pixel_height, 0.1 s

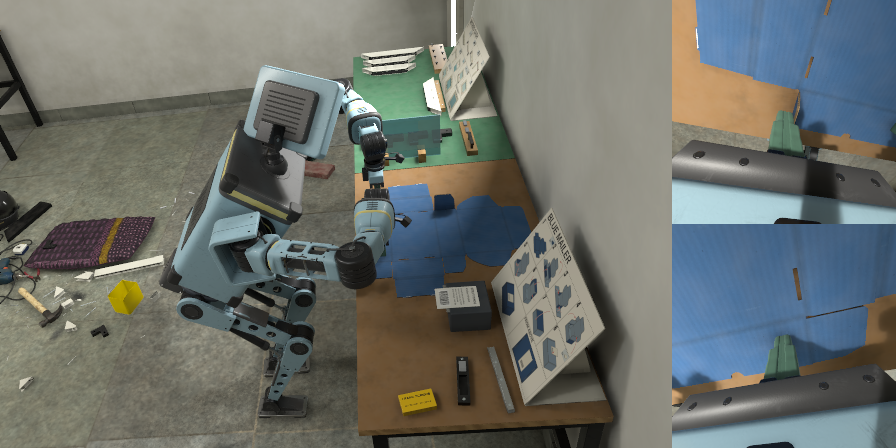R -15 1311 1464, 0 100 1, -2 1 -100, 0. L -12 1258 1691, 0 100 0, -2 0 -100, 0. Base. Camera 1326, -8 63 78, 99 12 0

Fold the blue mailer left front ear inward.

R382253006500500501501 L378203053500500500501 B500500500
